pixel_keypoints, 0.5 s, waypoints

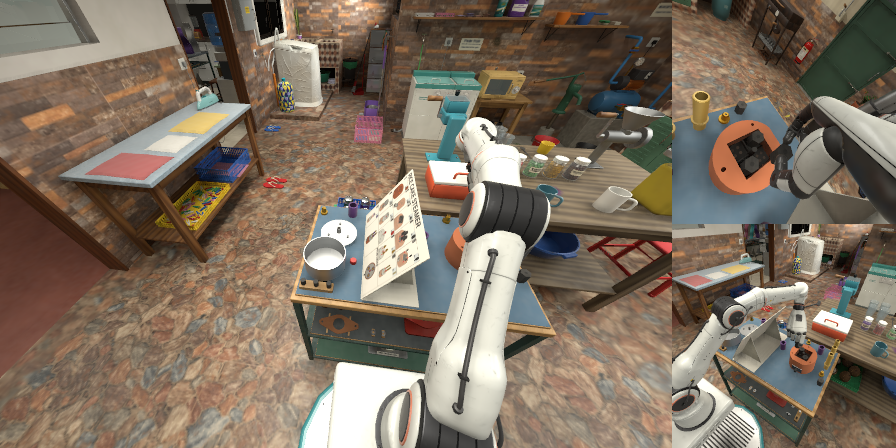R 479 7 755, 1 71 70, 34 65 -67, 13, tips 25 42 155, 25 88 156, 9 64 89, -14 61 80, -31 60 72. Base. Camera 730, 0 -71 -71

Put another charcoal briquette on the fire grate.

R667468547649502543653508556t501516493i503485492m500500500r500500500l501500500 B500500500
